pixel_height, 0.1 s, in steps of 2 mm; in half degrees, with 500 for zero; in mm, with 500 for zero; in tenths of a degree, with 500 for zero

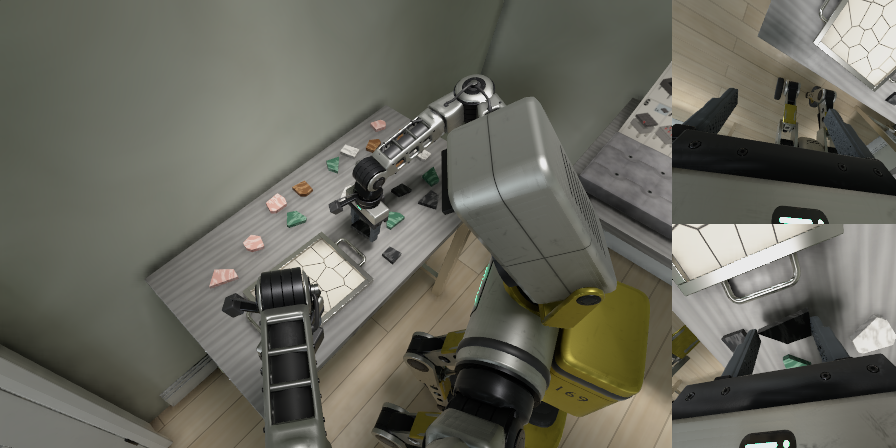R 77 907 629, 0 100 0, -61 0 79, 64. L -62 686 230, 1 100 0, 46 0 89, 110. Base. Camera 1766, 0 82 58, 100 0 0

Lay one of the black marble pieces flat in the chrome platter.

R355240434500467500490 L296349540 B500500500
